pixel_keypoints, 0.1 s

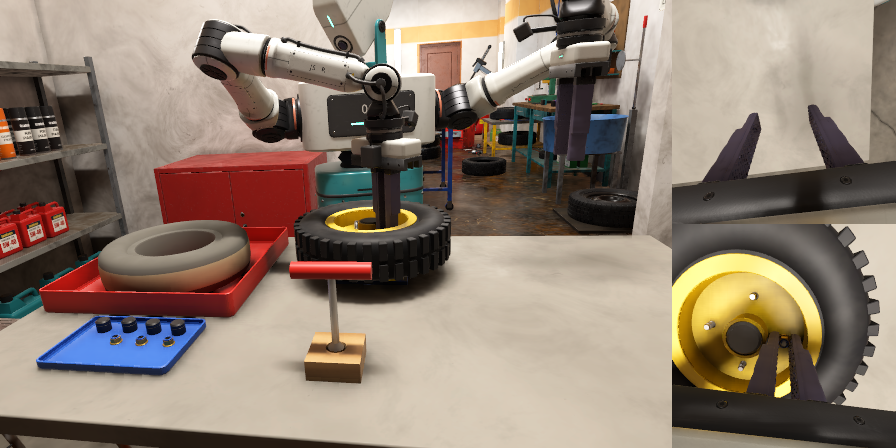R 95 10 811, 6 95 29, 64 18 -74, 14. L 395 -125 742, 6 95 29, 16 -30 94, 62. Base. Camera 1197, -6 -96 -29

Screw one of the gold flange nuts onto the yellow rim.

R548412501547504501553510500 L737278500722384500738394500 B500500500
